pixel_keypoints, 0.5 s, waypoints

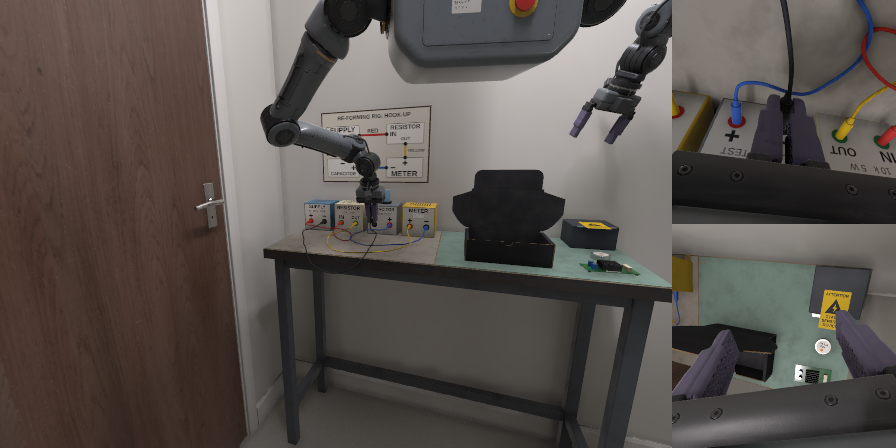R 753 -259 937, -15 80 58, 98 19 -2, 94. L 135 -20 1181, 12 88 45, -93 -6 36, 10. Base. Camera 324, -3 -97 -22

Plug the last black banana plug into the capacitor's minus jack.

R780304500 L532456524532498521537499525 B500500500
